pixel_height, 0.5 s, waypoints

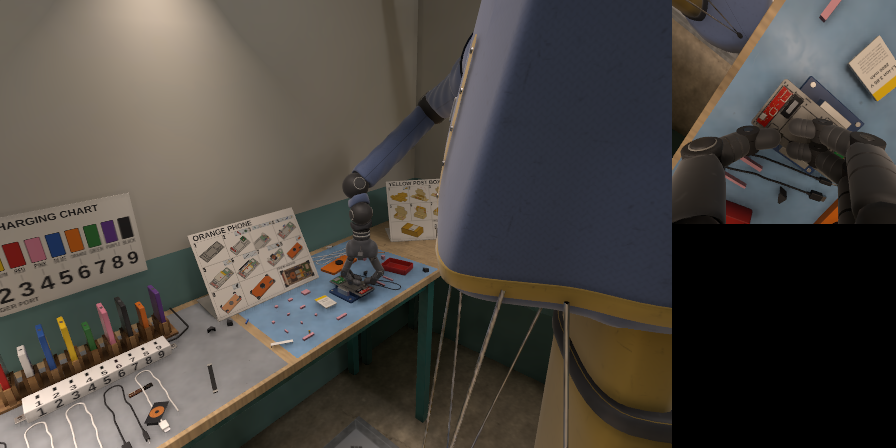R 64 635 1150, 0 100 0, -98 0 18, 7, tips 0 -15 158, 15 14 160, -15 14 160. Base. Camera 676, -2 33 94, 100 5 0

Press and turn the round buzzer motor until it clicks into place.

R362286027500511500501t500499500i500500500m500500500 B500500500
